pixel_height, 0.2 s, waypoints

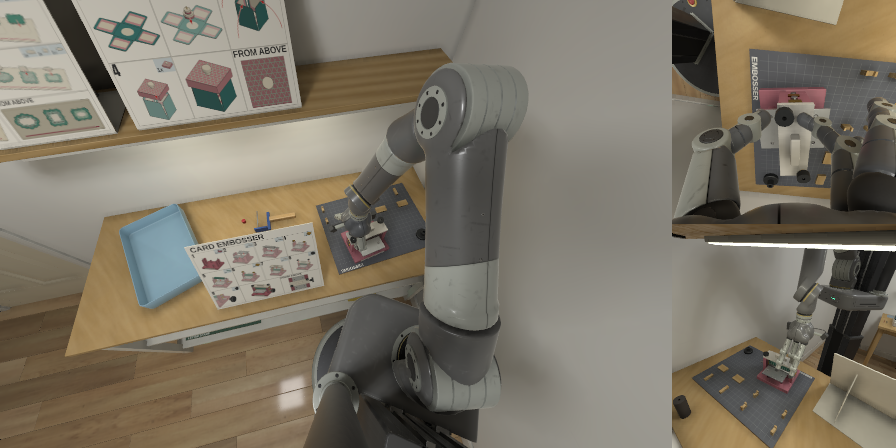R 70 833 407, -1 100 -1, -34 0 94, 35, tips 0 -30 175, 30 112 167, 0 28 178, -30 111 168. Base. Head 20 61. Camera 978, 0 87 49, 100 0 0

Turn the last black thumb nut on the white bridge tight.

R353237149501446501501t500500500i500511491m500501500r500513490 B500500500
